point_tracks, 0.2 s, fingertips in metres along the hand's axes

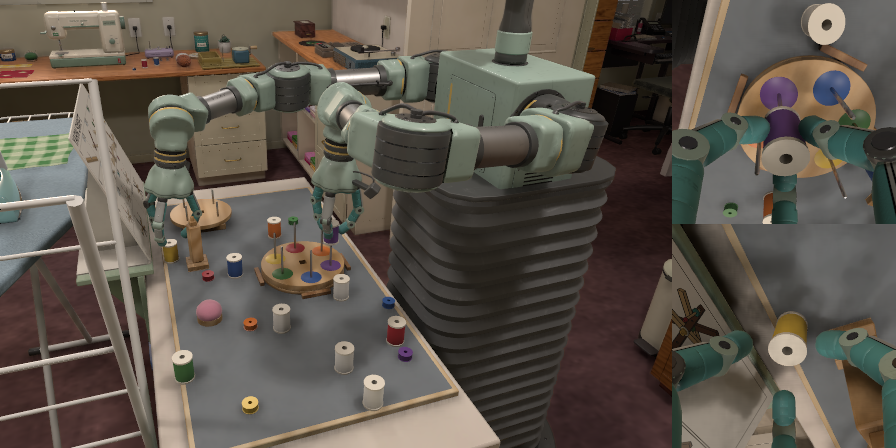R -346 18 1128, -15 90 41, 82 34 -45, 50, tips 0 -33 147, 29 17 147, -29 17 147. L -8 8 1071, -10 88 46, -27 42 -86, 25, tips 0 20 146, 17 -10 146, -19 -10 146. Base. Camera 638, 2 -88 -48
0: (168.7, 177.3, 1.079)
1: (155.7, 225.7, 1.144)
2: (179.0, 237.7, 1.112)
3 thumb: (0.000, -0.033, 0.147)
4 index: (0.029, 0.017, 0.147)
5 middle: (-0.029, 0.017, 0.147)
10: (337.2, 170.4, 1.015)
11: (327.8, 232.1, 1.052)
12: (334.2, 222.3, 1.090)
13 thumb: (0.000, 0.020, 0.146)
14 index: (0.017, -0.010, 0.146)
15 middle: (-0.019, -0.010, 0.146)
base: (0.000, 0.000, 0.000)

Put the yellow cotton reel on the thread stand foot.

0: (171.0, 189.5, 1.091)
1: (160.8, 238.4, 1.151)
2: (177.2, 247.1, 1.129)
3 thumb: (0.000, -0.021, 0.147)
4 index: (0.019, 0.011, 0.147)
5 middle: (-0.019, 0.011, 0.147)
10: (336.9, 182.1, 1.028)
11: (328.6, 241.0, 1.070)
12: (332.9, 234.1, 1.096)
13 thumb: (0.000, 0.011, 0.143)
14 index: (0.008, -0.003, 0.142)
15 middle: (-0.008, -0.002, 0.140)
